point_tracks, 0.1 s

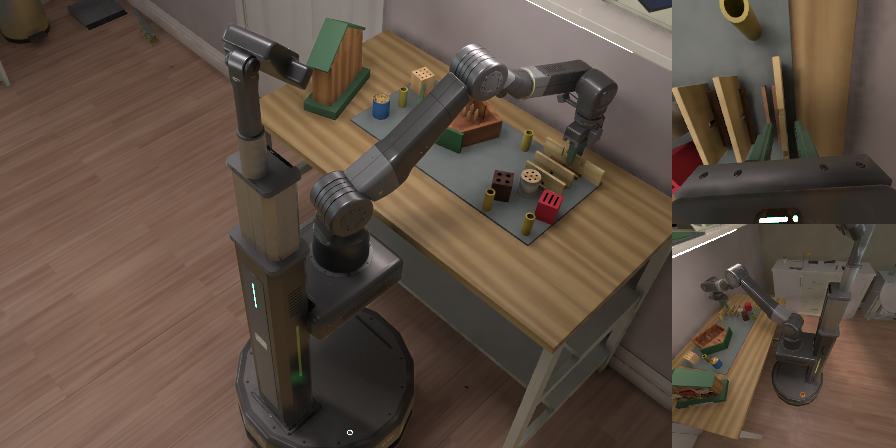R 652 -188 1933, 0 66 75, 74 -50 44, 30. Base. Camera 1387, 0 -66 -75
0: (585.8, 120.5, 1.843)
1: (568.6, 158.4, 1.922)
2: (579.5, 150.0, 1.944)
base: (0.000, 0.000, 0.000)

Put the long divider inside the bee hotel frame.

0: (585.7, 120.5, 1.843)
1: (571.8, 155.9, 1.929)
2: (576.2, 152.5, 1.937)
